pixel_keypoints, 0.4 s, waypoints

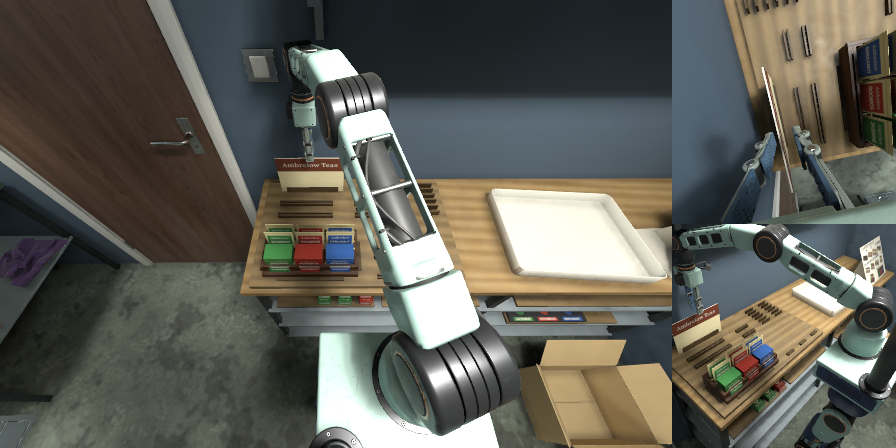R -87 -237 847, 1 58 81, 5 81 -58, 31. Base. Head 0 55. Camera 1581, 0 -57 -82

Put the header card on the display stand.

R469341517473383516472398517 B500500500
